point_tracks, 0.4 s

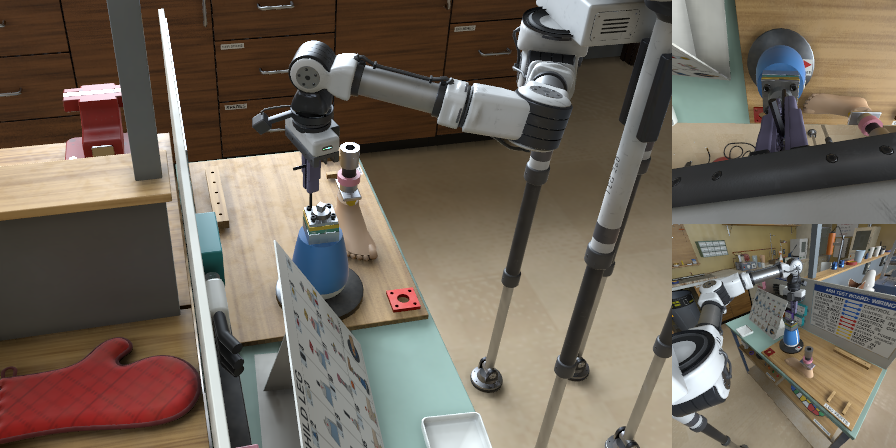R -44 -70 1372, -3 78 63, -47 -57 68, 4. Base. Camera 1865, 3 -79 -62
0: (310.9, 123.1, 1.297)
1: (313.0, 186.1, 1.364)
2: (306.8, 178.7, 1.380)
base: (0.000, 0.000, 0.000)

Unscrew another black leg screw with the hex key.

0: (308.9, 118.9, 1.307)
1: (305.2, 181.1, 1.375)
2: (310.7, 175.2, 1.390)
